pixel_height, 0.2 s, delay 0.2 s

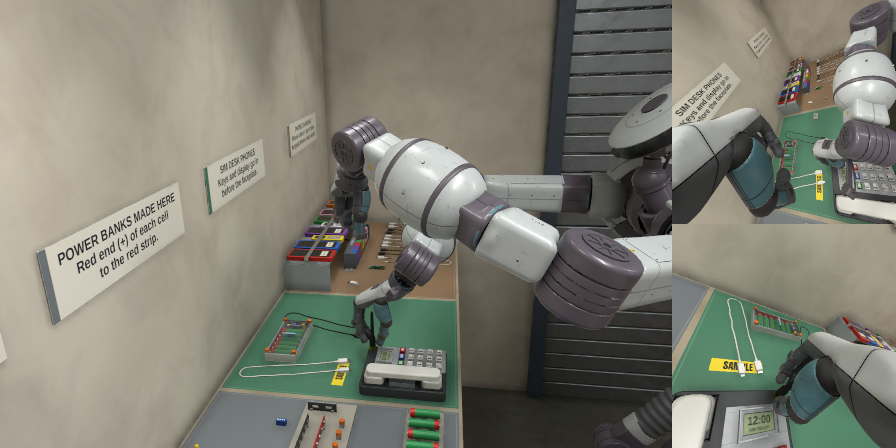R 66 704 1214, 0 100 0, -76 0 65, 20, tips 21 38 153, 34 79 155, 9 79 155. L 21 390 1101, 0 100 0, 31 0 -95, 10, tips 24 -37 133, 26 -80 136, 9 -55 93. Base. Camera 773, -1 31 95, 100 4 0

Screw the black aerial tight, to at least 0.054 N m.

R372336068500415499499t500500500i500499500m500499500 L352235383t500500500i500500500m500500500 B500500500
